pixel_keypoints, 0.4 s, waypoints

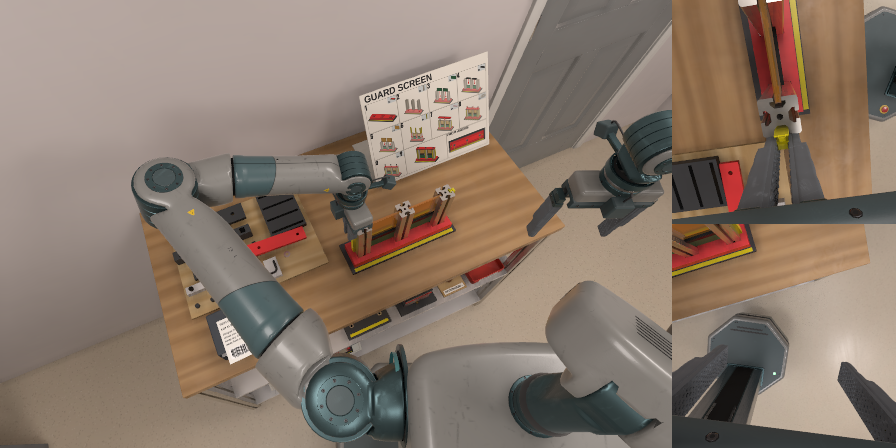R 454 9 777, 3 47 88, 100 0 -3, 128. L 37 21 1015, 2 47 88, 40 81 -44, 11. Base. Camera 1084, -3 -46 -89

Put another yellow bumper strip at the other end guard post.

R764457501 L514480515515519516512510512 B500500500
